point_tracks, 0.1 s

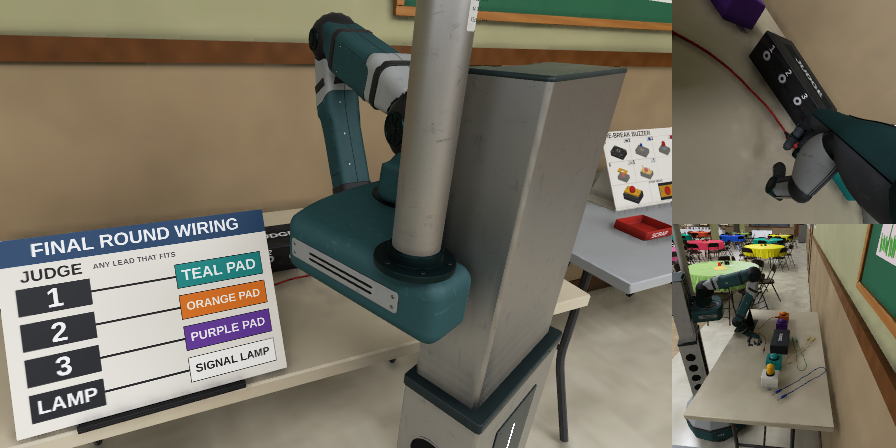R -19 138 1037, 6 88 47, -55 -36 75, 13, tips 17 26 106, 17 66 108, 7 43 75. Base. Camera 583, 4 -91 -41
0: (323.4, 237.0, 0.980)
1: (331.0, 282.8, 1.024)
2: (323.6, 276.5, 1.049)
3: (0.017, 0.026, 0.106)
4: (0.017, 0.066, 0.108)
5: (0.007, 0.043, 0.075)
base: (0.000, 0.000, 0.000)

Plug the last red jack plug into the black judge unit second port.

0: (321.8, 232.2, 0.981)
1: (329.0, 277.4, 1.028)
2: (323.2, 272.7, 1.047)
3: (0.017, 0.029, 0.105)
4: (0.018, 0.062, 0.106)
5: (0.007, 0.043, 0.074)
